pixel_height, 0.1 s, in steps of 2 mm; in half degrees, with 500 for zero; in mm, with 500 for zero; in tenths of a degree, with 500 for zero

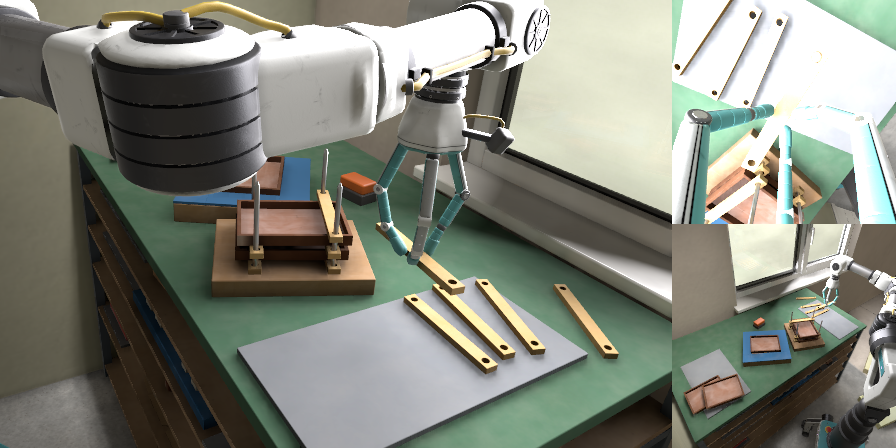R 131 350 650, 1 100 0, -90 1 -44, 20, tips 0 -19 199, 12 9 198, -12 10 198. Base. Camera 1290, 4 44 90, 100 -8 0

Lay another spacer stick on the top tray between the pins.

R393201498500508501485t500507498i498495499m503496499 B500500500
